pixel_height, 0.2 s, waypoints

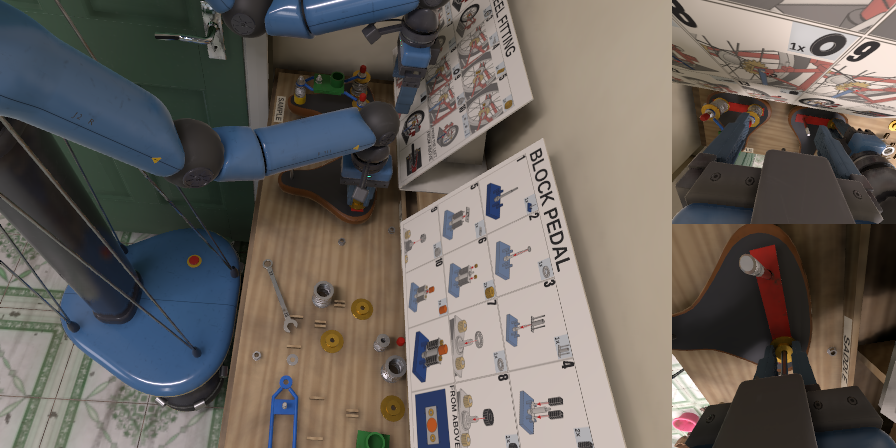R 134 798 558, 0 100 0, 100 0 -3, 23. L 203 641 723, 0 100 0, -3 0 -100, 94. Base. Camera 865, 9 85 52, 99 -11 0

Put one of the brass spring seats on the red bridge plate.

R358196068500500500515 L400088224 B500500500
